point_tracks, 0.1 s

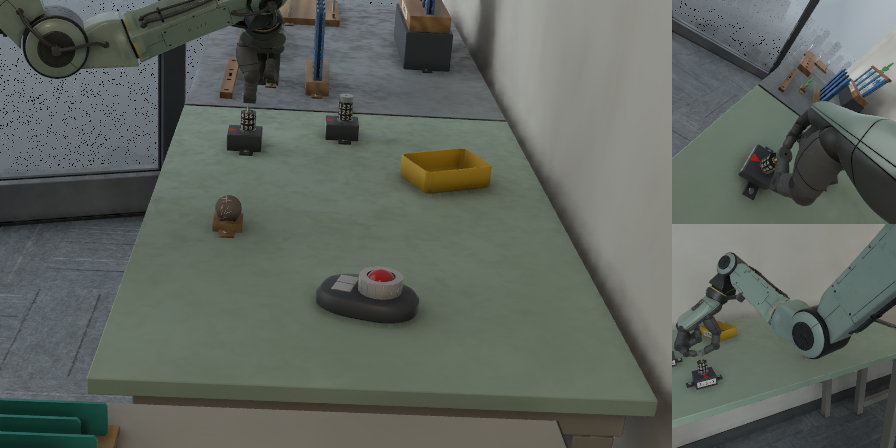R -154 -222 2022, -6 92 39, -1 -39 92, 9, tips 22 36 129, 24 74 131, 8 54 76, -13 52 68. Camera 1416, 6 -92 -38
0: (252.0, 34.4, 1.976)
1: (249.4, 102.2, 2.008)
2: (250.4, 97.6, 2.036)
3: (0.022, 0.036, 0.129)
4: (0.024, 0.074, 0.131)
5: (0.008, 0.054, 0.076)
6: (-0.013, 0.052, 0.068)

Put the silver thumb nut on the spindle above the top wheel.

0: (251.5, 36.1, 1.977)
1: (249.0, 103.1, 2.014)
2: (249.7, 100.0, 2.032)
3: (0.022, 0.040, 0.127)
4: (0.025, 0.068, 0.128)
